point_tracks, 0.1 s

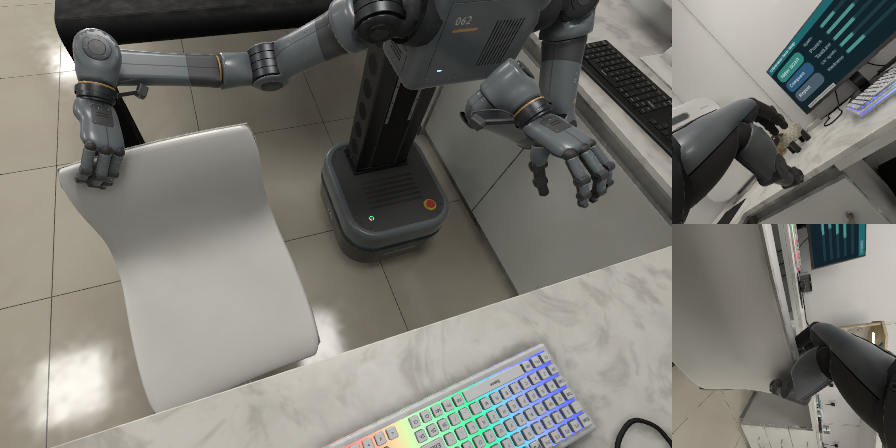R -459 -92 697, -51 77 38, 60 63 -49, 23, tips 18 24 123, 25 64 126, 6 62 124, -14 59 121. L 401 -56 640, 32 88 35, -33 -24 91, 68, tips 17 -6 124, 28 -90 125, 6 -90 125, -16 -89 121. Camera 1353, 11 -49 -87
0: (113.1, 120.0, 0.651)
1: (92.9, 168.9, 0.707)
2: (99.0, 181.5, 0.686)
3: (0.018, 0.024, 0.123)
4: (0.025, 0.064, 0.126)
5: (0.006, 0.062, 0.124)
6: (-0.014, 0.059, 0.121)
10: (555.3, 124.8, 0.599)
11: (541.5, 187.5, 0.680)
12: (586.7, 195.5, 0.600)
13: (0.017, -0.006, 0.124)
14: (0.028, -0.090, 0.125)
15: (0.006, -0.090, 0.125)
16: (-0.016, -0.089, 0.121)

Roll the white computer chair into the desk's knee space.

0: (101.0, 125.5, 0.644)
1: (84.3, 179.2, 0.694)
2: (89.6, 187.1, 0.681)
3: (0.020, 0.054, 0.113)
4: (0.023, 0.043, 0.118)
5: (0.006, 0.056, 0.122)
6: (-0.014, 0.054, 0.120)
10: (538.4, 122.3, 0.610)
11: (518.2, 185.8, 0.690)
12: (556.8, 195.4, 0.615)
13: (0.017, -0.012, 0.124)
14: (0.028, -0.088, 0.125)
15: (0.006, -0.089, 0.125)
16: (-0.017, -0.088, 0.121)
